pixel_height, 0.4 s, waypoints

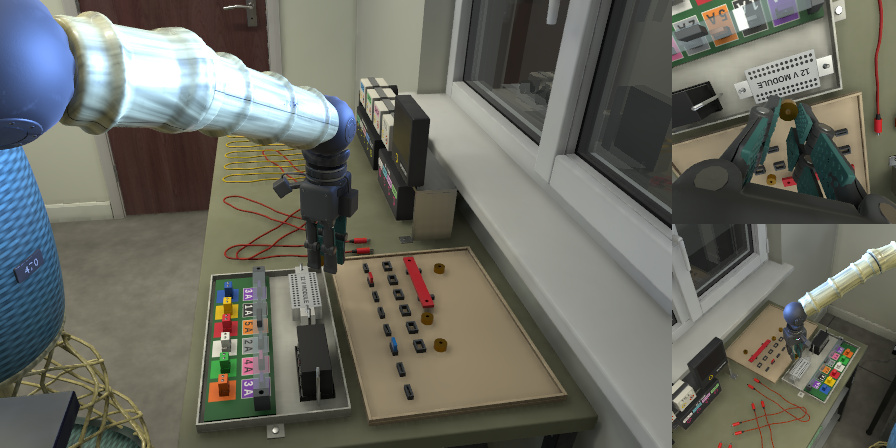R -15 515 752, 0 100 0, 42 0 91, 19. Base. Camera 620, 0 51 86, 100 0 0

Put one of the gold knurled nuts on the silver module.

R312242102501408500481 B500500500
